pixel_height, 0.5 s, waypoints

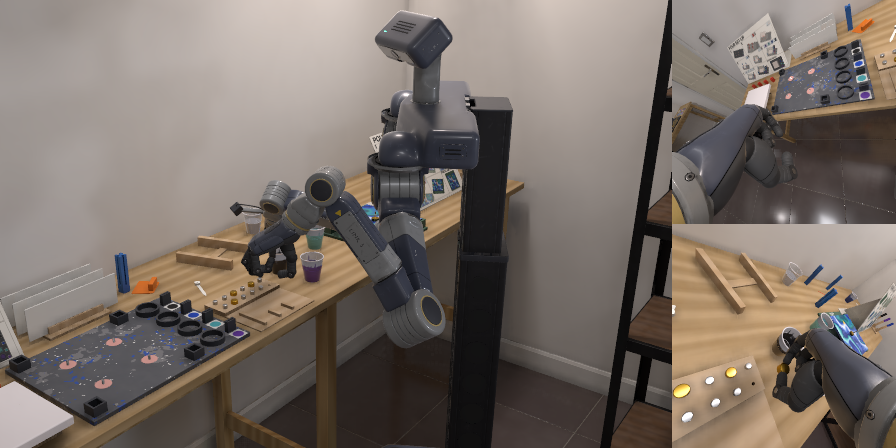R -171 841 1915, 0 100 0, -6 0 100, 6, tips 18 32 106, 18 61 108, 6 45 63, -10 42 56, -22 41 51. L -130 661 1386, 0 100 0, 99 0 -12, 15, tips 17 -26 107, 17 -68 108, 6 -44 74, -10 -40 66, -21 -39 60. Base. Camera 934, 0 36 93, 100 0 0

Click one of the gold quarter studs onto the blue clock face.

R297231113500498500494t500504498i501493497m500500500r500499501l501499501 L270278274500500500501t500500500m500500499r500500500l500500500 B500500500
